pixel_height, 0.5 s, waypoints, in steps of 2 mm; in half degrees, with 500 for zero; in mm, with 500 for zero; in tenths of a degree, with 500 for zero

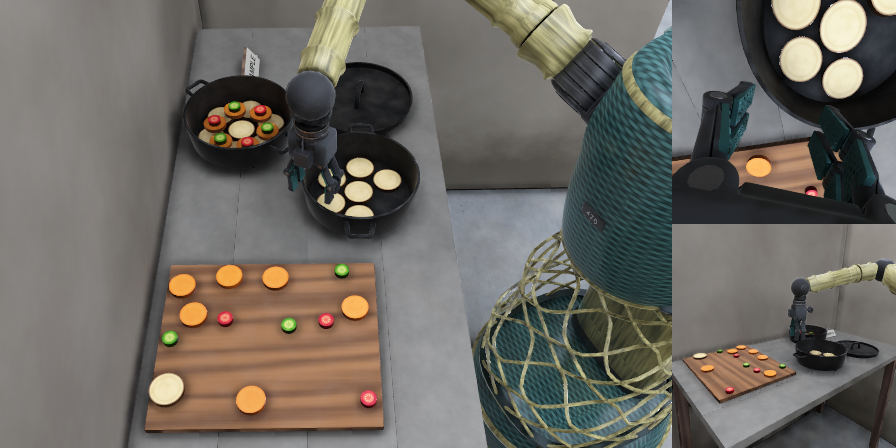R -43 1060 967, 1 100 0, 90 -1 -44, 68. Base. Camera 1993, 0 78 63, 100 0 0

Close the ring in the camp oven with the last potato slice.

R255254457498553502500 B500500500
